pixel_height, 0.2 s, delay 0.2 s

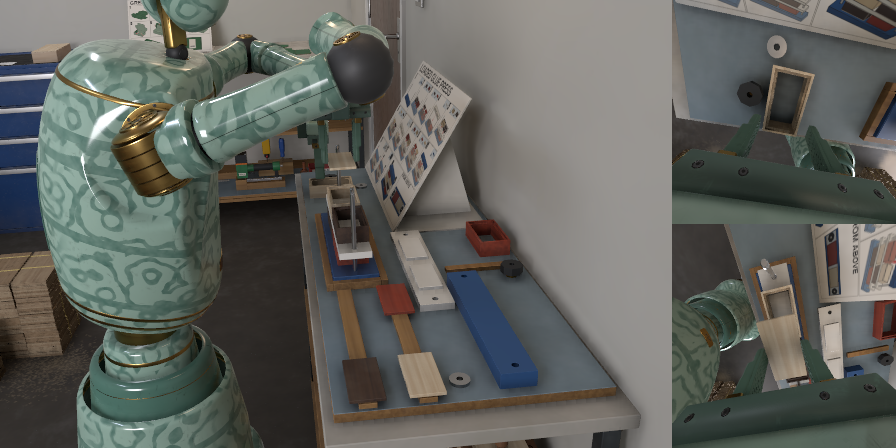R -9 376 1204, 0 100 0, 100 0 9, 47. L -60 493 1486, 0 100 1, 4 1 -100, 63. Base. Camera 572, -2 39 92, 100 5 0

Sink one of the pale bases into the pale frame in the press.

R341174146501500500493 L319169074500498500500 B500500500
